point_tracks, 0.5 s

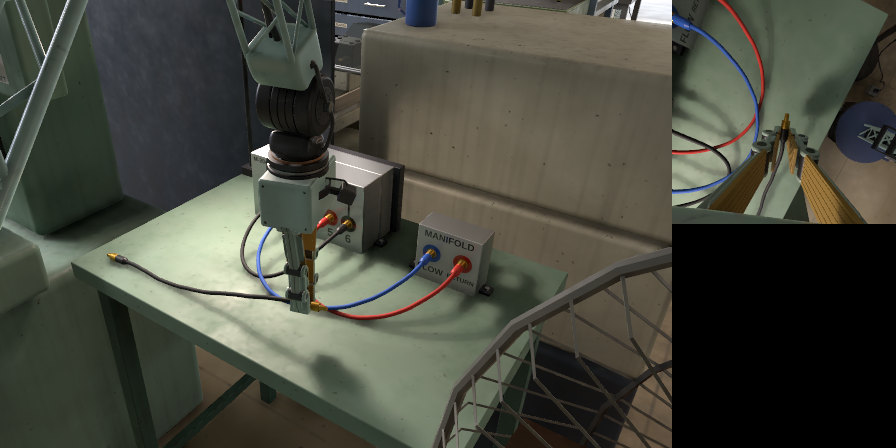R -56 121 963, 0 86 52, -30 49 -82, 14. Base. Camera 675, 1 -86 -51
0: (299.7, 234.8, 0.901)
1: (305.2, 289.4, 0.976)
2: (298.1, 301.4, 0.949)
base: (0.000, 0.000, 0.000)

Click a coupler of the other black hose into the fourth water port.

0: (294.7, 181.3, 0.971)
1: (295.5, 238.5, 1.040)
2: (297.7, 244.3, 1.023)
